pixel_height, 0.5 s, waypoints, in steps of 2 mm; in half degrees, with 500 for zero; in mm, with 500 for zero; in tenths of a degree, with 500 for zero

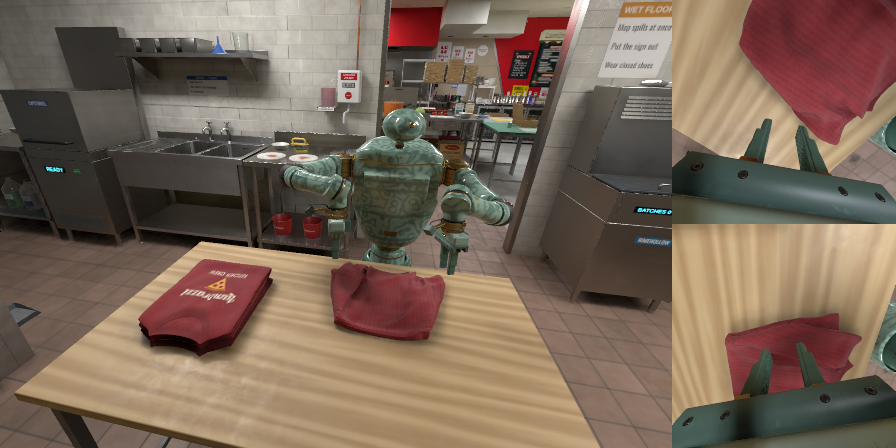R 6 511 848, -1 99 -10, -5 10 99, 34. L 347 514 775, 1 99 -11, -16 11 98, 34. Base. Camera 1467, 1 43 90, 100 -2 0

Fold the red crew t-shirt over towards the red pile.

R330232480512486500500 L455247478512487501500 B500500500
